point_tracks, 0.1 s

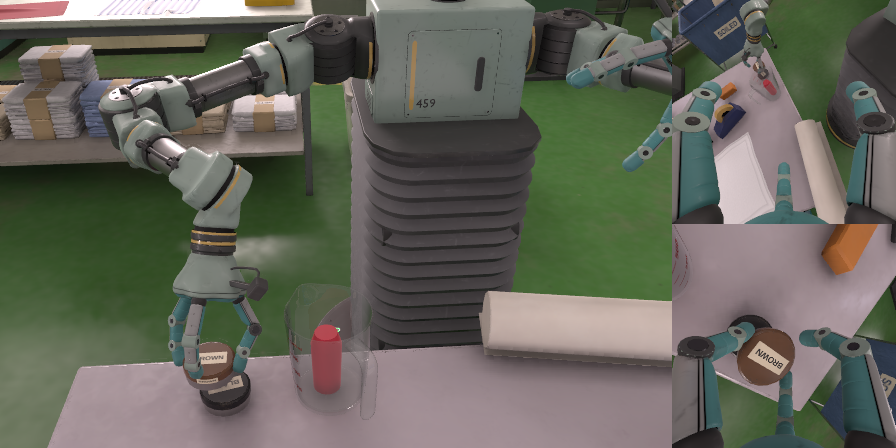R -176 186 827, -8 100 5, -93 -6 -37, 65, tips 0 -46 147, 25 14 144, -39 26 147. L 321 -145 758, -78 50 39, -1 -62 79, 142, tips 0 82 147, 71 -41 147, -71 -41 147. Camera 677, -1 -85 -53
0: (210.1, 273.3, 0.822)
1: (234.8, 361.3, 0.843)
2: (171.3, 362.9, 0.812)
3: (0.000, -0.046, 0.147)
4: (0.025, 0.014, 0.144)
5: (-0.039, 0.026, 0.147)
10: (694.4, 45.1, 0.712)
11: (575.9, 76.3, 0.822)
12: (621.2, 138.5, 0.694)
13: (0.000, 0.082, 0.147)
14: (0.071, -0.041, 0.147)
15: (-0.071, -0.041, 0.147)

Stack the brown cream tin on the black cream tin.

0: (224.1, 284.5, 0.833)
1: (244.6, 371.2, 0.852)
2: (189.9, 373.0, 0.825)
3: (0.000, -0.041, 0.146)
4: (0.032, 0.019, 0.146)
5: (-0.035, 0.017, 0.146)
10: (694.2, 44.9, 0.712)
11: (575.7, 76.2, 0.822)
12: (621.0, 138.2, 0.695)
